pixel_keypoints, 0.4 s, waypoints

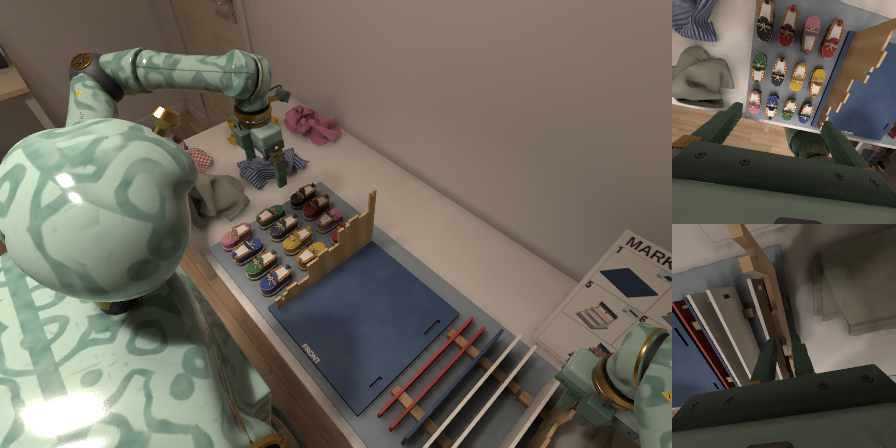R 383 299 584, 2 66 76, 66 56 -50, 21. L -154 -124 797, 2 65 76, 66 56 -50, 110. Base. Camera 799, -2 -65 -76

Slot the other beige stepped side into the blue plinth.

R770746527718764523743795523 L419344500 B500500500
